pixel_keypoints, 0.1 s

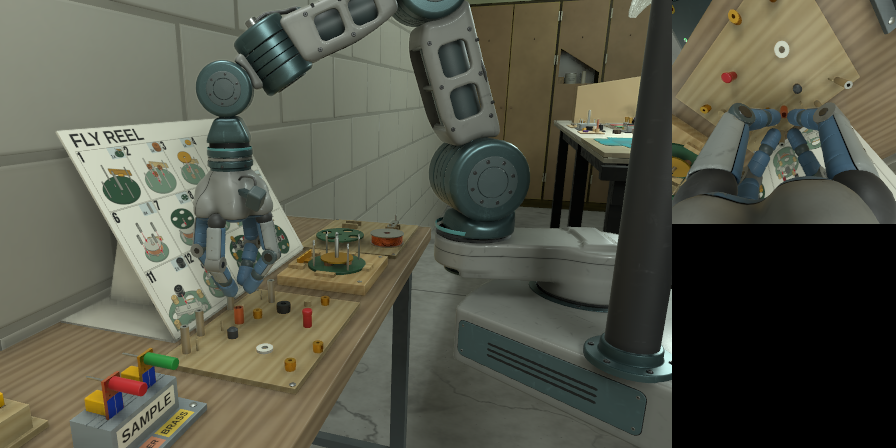R -140 79 707, 0 97 25, -96 -7 28, 20, tips 0 -19 158, 20 0 157, 0 20 157, -20 0 157. Base. Camera 317, -1 -97 -25

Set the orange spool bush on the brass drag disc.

R396465502416590501387586503t500500500i500500500m500500500r500500500 B500500500
